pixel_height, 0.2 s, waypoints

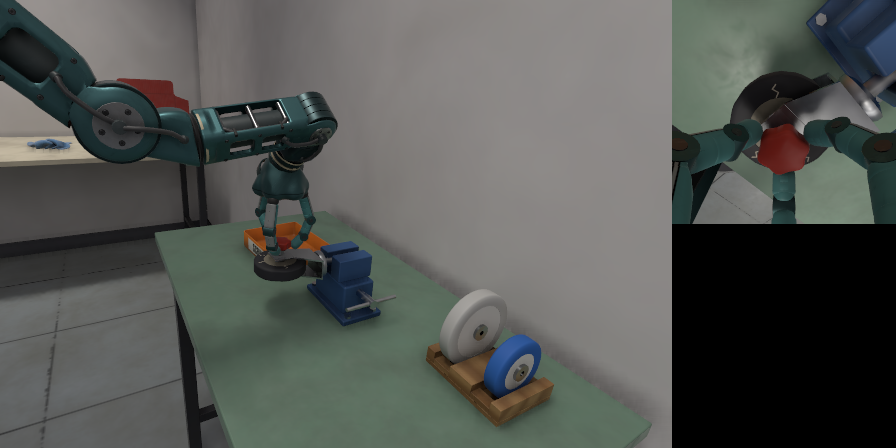R -84 298 666, 0 100 0, 74 0 -68, 37, tips 0 -27 153, 23 13 153, -23 13 152. Base. Camera 446, 2 36 93, 100 -6 0

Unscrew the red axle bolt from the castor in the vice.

R280241148500545500503t500499500i502501499m498501499 B500500500
